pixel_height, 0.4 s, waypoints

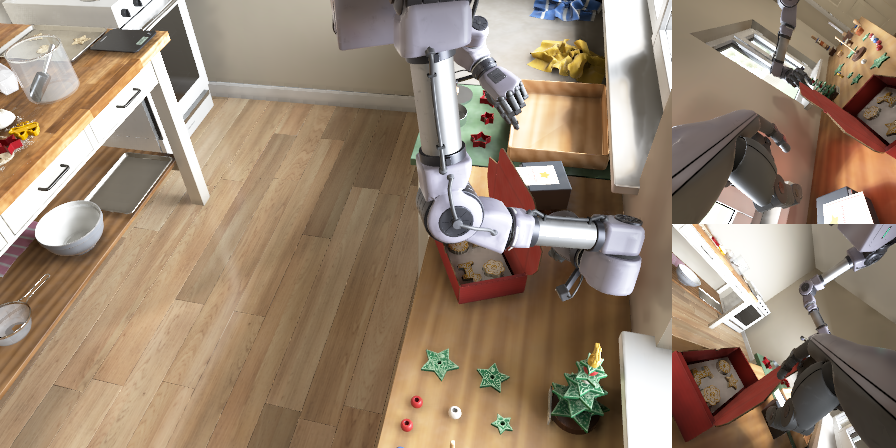R 344 914 825, 6 82 57, -49 -48 73, 24, tips 15 18 124, 23 70 125, 5 44 74, -11 40 65, -27 38 60. L 359 883 1212, 45 84 -31, -18 42 89, 28, tips 15 -16 124, 23 -76 126, 5 -43 74, -11 -40 66, -27 -38 60. Base. Camera 1138, -7 70 71, 99 10 0

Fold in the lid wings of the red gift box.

R543241223499499500502t500500500i501504501m500500500r500500501l500500500 L491144226493545491499t500500500i500500499m500500499r500500501l500500500 B500500500
